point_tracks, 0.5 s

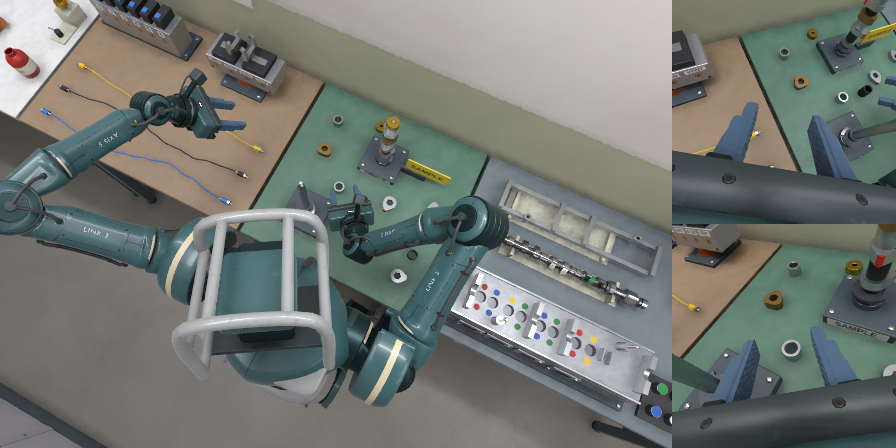R 22 -86 1098, -15 -68 71, 98 -17 5, 52. L -241 -259 981, 61 -14 78, 48 84 -23, 51. Base. Camera 1162, 0 -27 -96
0: (351.3, 221.4, 1.012)
1: (330.0, 193.1, 1.096)
2: (356.3, 188.6, 1.100)
10: (189.1, 110.8, 0.887)
11: (240.2, 126.3, 0.973)
12: (227.5, 103.1, 0.989)
base: (0.000, 0.000, 0.000)

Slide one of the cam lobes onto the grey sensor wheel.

0: (361.5, 219.4, 1.034)
1: (352.9, 188.3, 1.124)
2: (379.9, 193.3, 1.121)
10: (189.2, 110.7, 0.887)
11: (240.2, 126.2, 0.973)
12: (227.6, 103.0, 0.989)
